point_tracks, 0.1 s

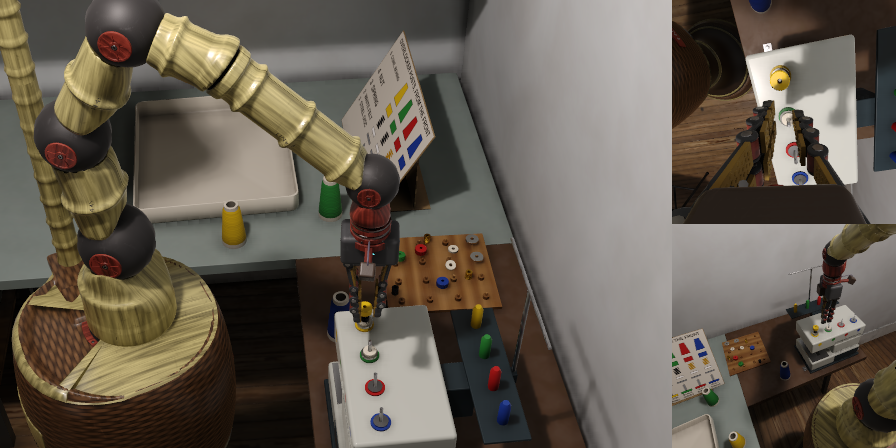R 53 138 1619, 0 73 69, 100 3 -2, 20. Base. Camera 1521, 0 -73 -69
0: (368.4, 254.5, 1.536)
1: (354.6, 304.2, 1.619)
2: (378.5, 304.9, 1.618)
base: (0.000, 0.000, 0.000)

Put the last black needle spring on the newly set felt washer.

0: (361.6, 229.5, 1.581)
1: (347.8, 278.5, 1.664)
2: (371.1, 280.5, 1.662)
